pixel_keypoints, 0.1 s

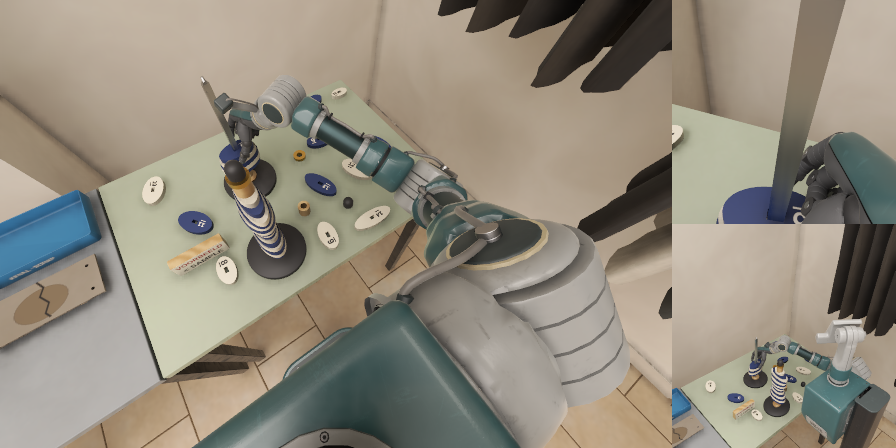R -245 -189 676, -41 61 68, -51 -77 38, 39, tips 15 10 124, 15 83 126, 7 44 70, -10 41 61, -21 40 55. Base. Head -34 63. Camera 654, 0 -45 -89

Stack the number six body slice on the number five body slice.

R415306480411386482402366476t500499500i500500500m500500504r500498503l501499502 B500500500
